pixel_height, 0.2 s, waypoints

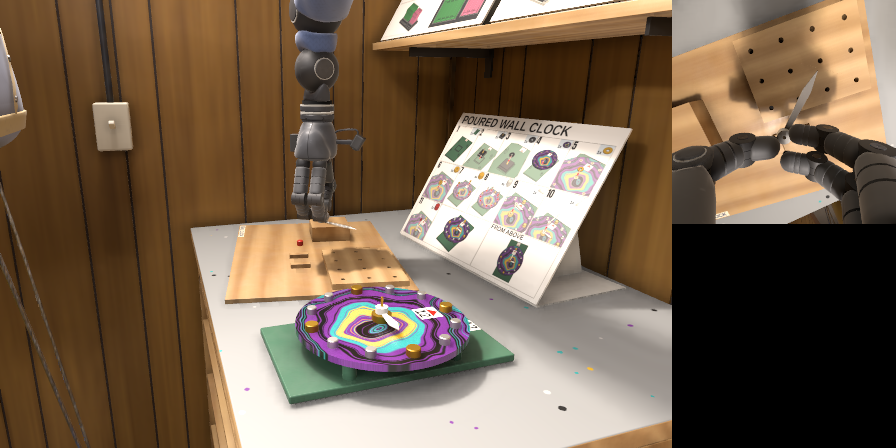R -34 247 932, 0 100 -1, -26 -2 -97, 4, tips 0 -16 158, 15 14 161, -15 7 159. Camera 337, 0 27 96, 100 0 0

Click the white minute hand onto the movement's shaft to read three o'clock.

R325223095499479501496t500504498i500494497m500501499
